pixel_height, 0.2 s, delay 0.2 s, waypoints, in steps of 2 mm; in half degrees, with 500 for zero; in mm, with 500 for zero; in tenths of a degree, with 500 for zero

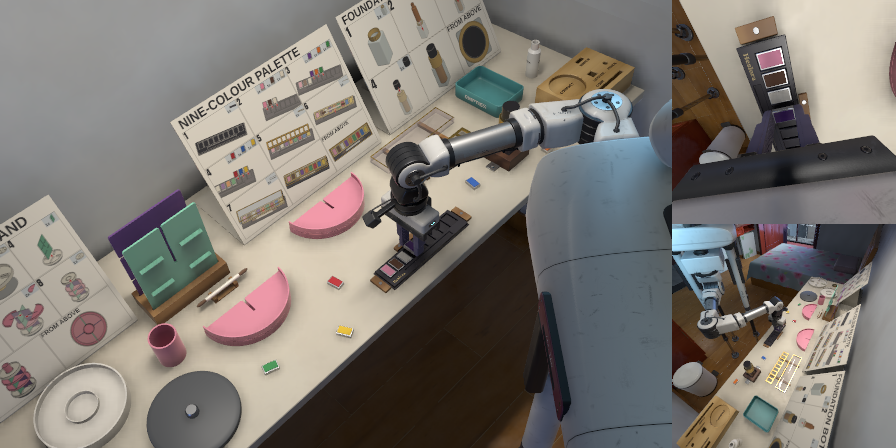R 32 1096 879, 0 100 0, -68 0 73, 29. Base. Camera 1909, -8 75 65, 99 11 0

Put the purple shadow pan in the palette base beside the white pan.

R411245404500502499492 B500500500
